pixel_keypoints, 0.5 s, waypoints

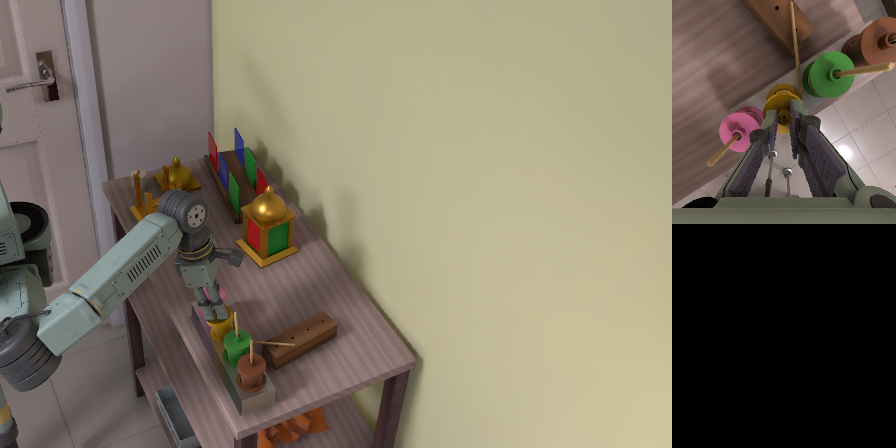R -240 166 1597, 15 78 61, -7 63 -78, 14. Base. Camera 1288, 8 -76 -64

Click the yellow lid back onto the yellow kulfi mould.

R387560498389620496387630503 B500500500
